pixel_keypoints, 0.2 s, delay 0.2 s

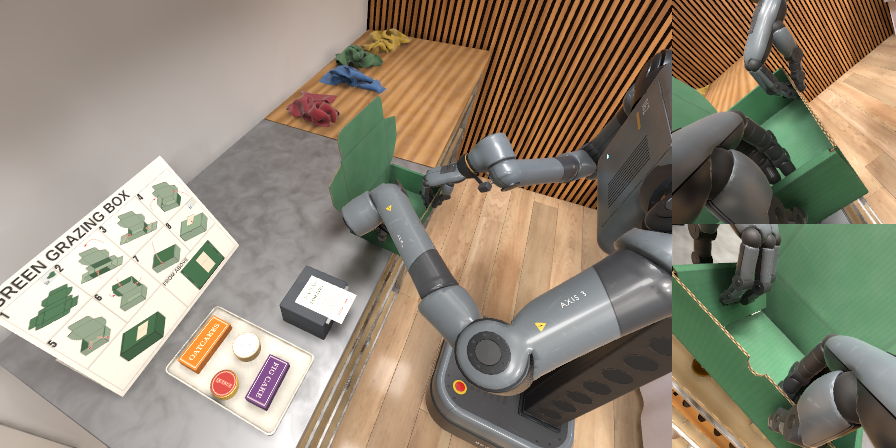R 274 -60 986, 0 66 75, -95 -24 21, 0, tips 17 40 123, 24 55 124, 6 52 124, -13 48 120. L 135 19 918, 8 57 82, -49 74 -47, 31, tips 17 -21 123, 25 -66 124, 6 -70 124, -14 -66 121. Base. Camera 1555, -1 -67 -75

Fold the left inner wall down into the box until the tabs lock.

R604418500600468499590465501t503528486i498480490m500492496r500498499 L553470515545524506552509506t500495500i500506500m500504500r500501500 B500500500
